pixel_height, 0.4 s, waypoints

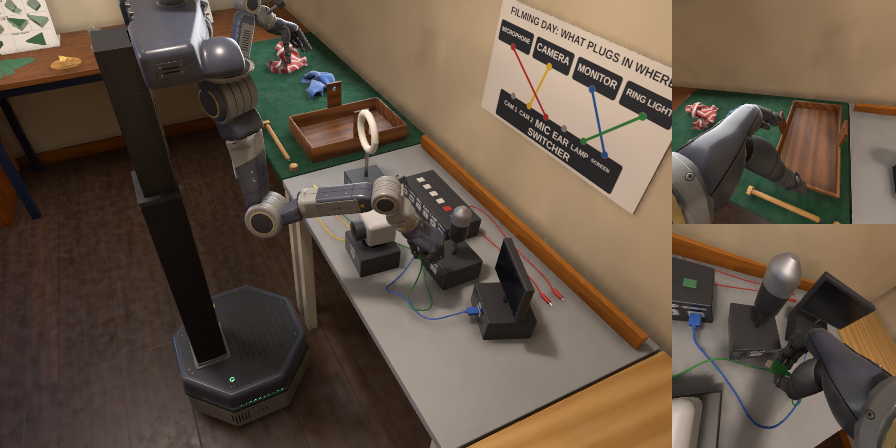R 211 885 867, -4 99 11, 98 6 -20, 14, tips 15 33 124, 23 62 125, 5 62 124, -10 43 55, -22 42 51. L -137 651 1603, 36 91 -21, -51 0 -86, 96, tips 15 12 123, 21 -106 124, 4 -106 125, -13 -107 122, -28 -104 102. Base. Camera 1011, -1 67 75, 100 1 0

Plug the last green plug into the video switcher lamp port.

R419254128500500500486t504534484i498480492m501482492r500500500l501499501 L295052362500500500500 B501499500
